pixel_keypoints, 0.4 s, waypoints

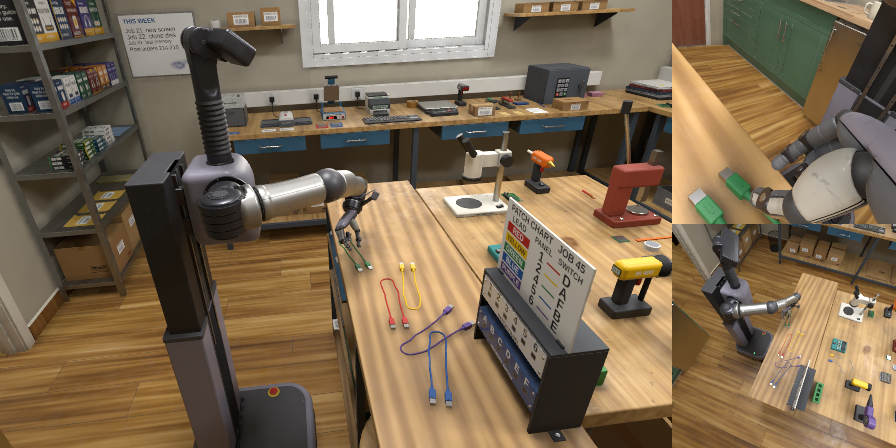R 56 68 1288, 35 94 -4, -83 29 -48, 11, tips 13 23 105, 12 56 106, 6 37 63, -9 34 56. Base. Camera 737, -4 -88 -47

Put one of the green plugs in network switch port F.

R510491510525544503513547506t500500500i500500500m500500499r500500499
